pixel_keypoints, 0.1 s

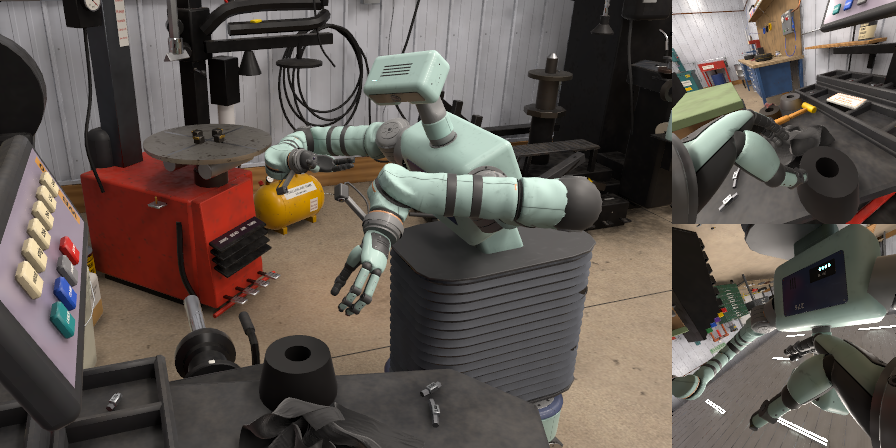R -14 -142 1448, 20 1 -98, 98 2 20, 81, tips 13 -10 103, 18 89 104, 3 90 105. L 8 111 948, -59 80 12, -25 -32 91, 46, tips 13 -10 105, 18 -69 105, 4 -69 105. Camera 1403, 1 -91 -41

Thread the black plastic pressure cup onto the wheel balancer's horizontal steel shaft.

R483416499470410499512408498t500500500i500500500m500500500 L544536494493616497504647492t500500500i500500500m500499500
